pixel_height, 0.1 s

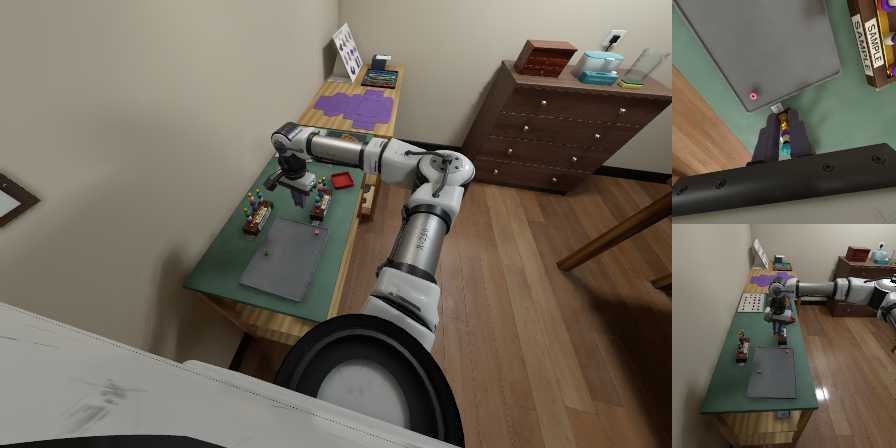R -116 528 502, 0 100 0, -87 0 49, 13. Base. Camera 661, 0 79 62, 100 0 0

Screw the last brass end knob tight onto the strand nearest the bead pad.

R308192145500449500497 B500500500
